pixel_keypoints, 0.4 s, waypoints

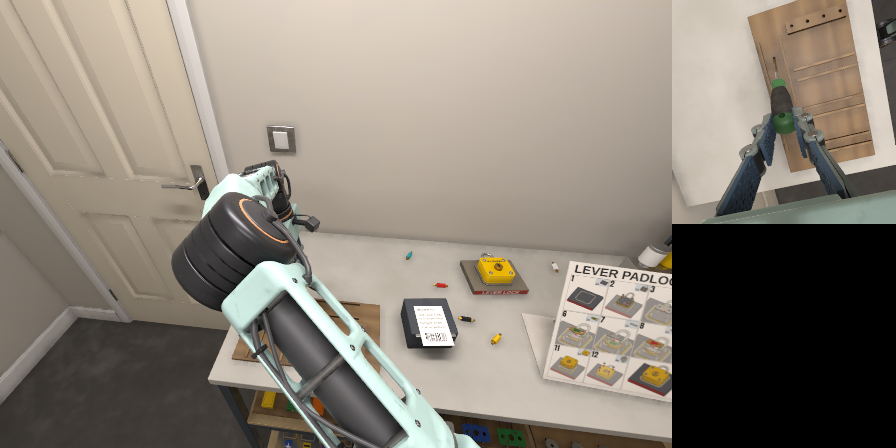R -89 121 801, 21 77 60, -12 63 -77, 25. Base. Camera 773, 0 -77 -63

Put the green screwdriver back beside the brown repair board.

R440545564452586547451595572 B500500500
